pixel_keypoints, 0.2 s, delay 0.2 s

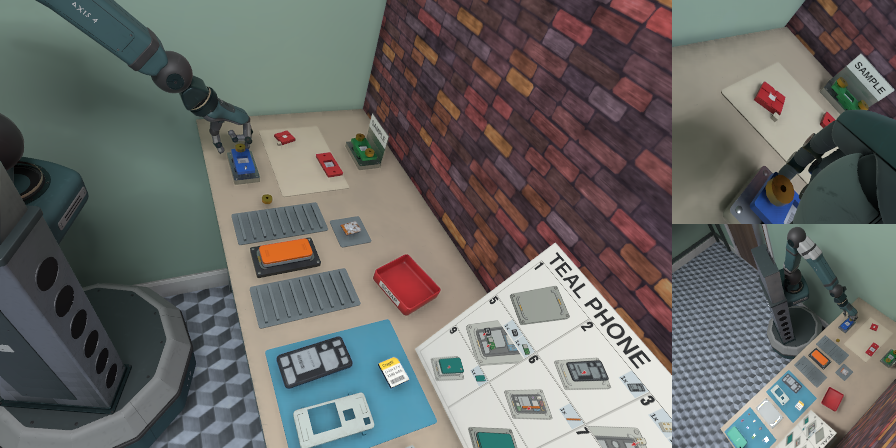R -248 -188 980, -14 67 73, 89 -23 39, 29, tips 15 19 125, 16 82 126, 7 43 74. Base. Camera 665, 15 -67 -72

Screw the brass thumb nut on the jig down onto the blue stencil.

R401316505395384506412380503t500499500i499488500m500500500 B500500500
